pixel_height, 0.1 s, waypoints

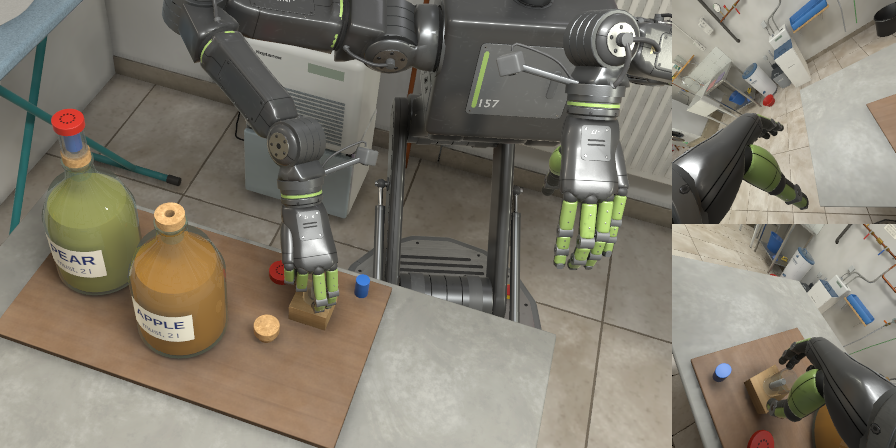R 37 950 724, 0 100 0, 25 0 -97, 55, tips 15 12 124, 24 82 126, 6 82 125, -10 40 66, -21 39 59. L 321 707 648, 0 100 0, 1 0 100, 96, tips 15 12 123, 21 -106 124, 4 -106 125, -13 -107 122, -28 -104 102. Camera 1033, 5 75 66, 100 -7 0

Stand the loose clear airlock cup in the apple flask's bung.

R315283083500501501497t500502500i500497500m500497500r500500500l500500500 L555221326500500500500
